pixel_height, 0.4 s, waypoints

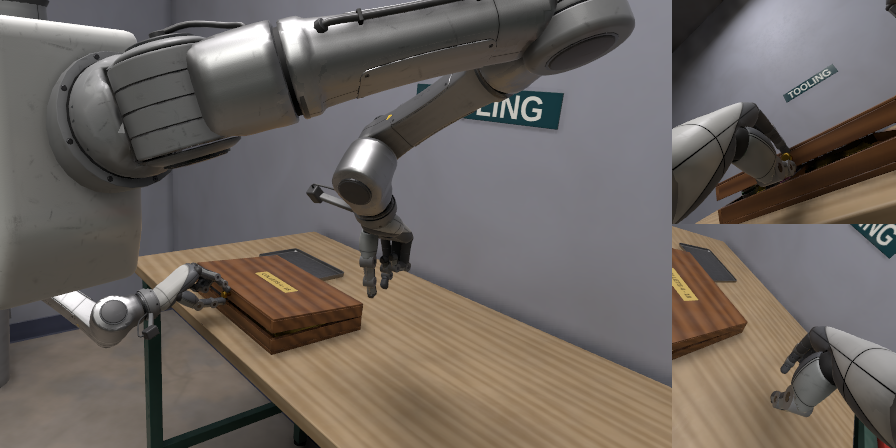R 94 332 859, 0 100 0, 55 0 84, 18, tips 15 27 134, 17 75 135, 7 47 80, -11 43 71. L -218 467 1098, 72 44 54, -27 89 -37, 4, tips 16 -36 134, 17 -62 135, 7 -49 68, -11 -46 60. Base. Camera 534, 2 26 97, 100 -7 0

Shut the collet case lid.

R377284203500500500501t500500500i500500500m500500500r500500500 L221296058501500498496t502482494i502514495m500500500r500501500 B500500500
